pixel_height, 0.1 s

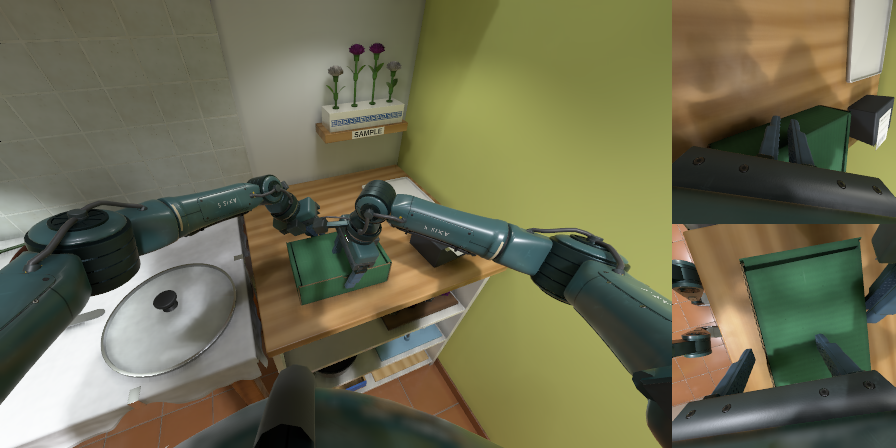R 18 470 383, -25 96 9, -31 -17 94, 85. L -49 483 505, 50 83 23, 86 -50 -7, 13. Base. Head -8 42. Camera 549, 0 66 75, 100 0 0

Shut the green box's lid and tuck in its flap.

R343267071497500499499 L317233065500500500500 B500500500
